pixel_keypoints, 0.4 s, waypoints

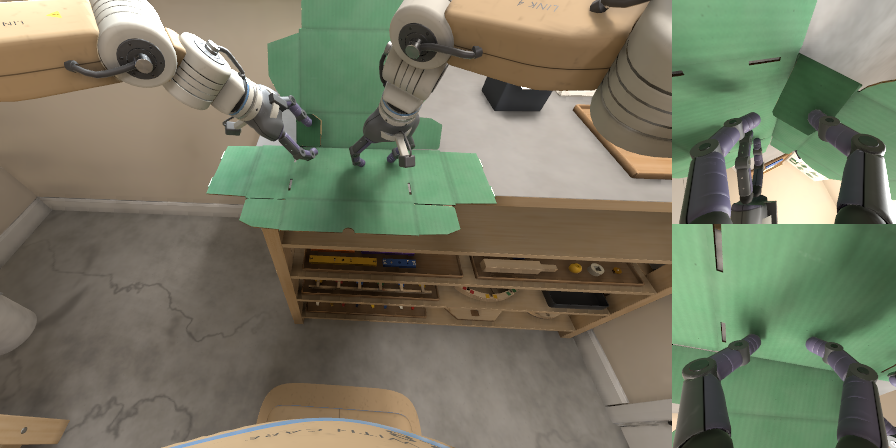R 83 -132 573, -8 29 95, -98 17 -13, 46, tips 0 -32 146, 0 31 146. L -54 -176 559, 54 8 84, -19 -96 21, 49, tips 0 33 146, 0 -33 147. Base. Head 3 52. Camera 390, 0 -61 -79

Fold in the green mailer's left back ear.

R555354515557404513521413510t500496502i500510503 L433324499471345505475388509t500499500i500500500 B500500500
